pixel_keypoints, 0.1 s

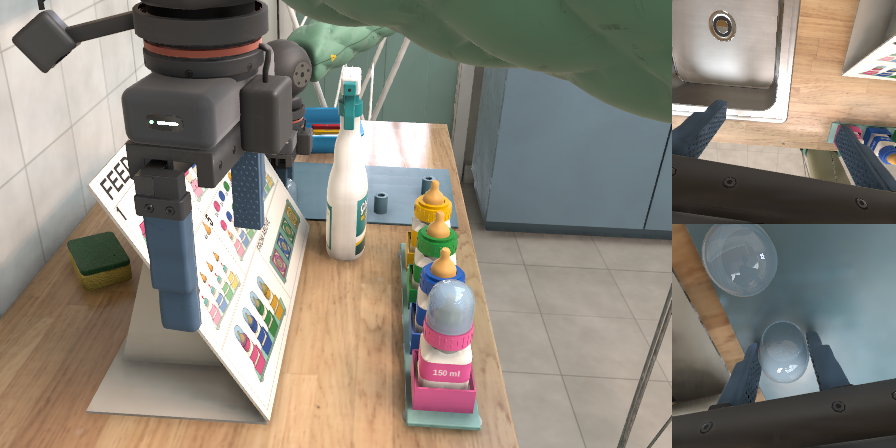R -85 -49 1130, -2 88 47, 12 -47 88, 45. L -74 19 430, -2 88 48, 20 -46 86, 110. Base. Camera 1430, 2 -88 -48

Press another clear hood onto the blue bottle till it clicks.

R446351500445465503451443497 L370261500414475500342632500 B500500500
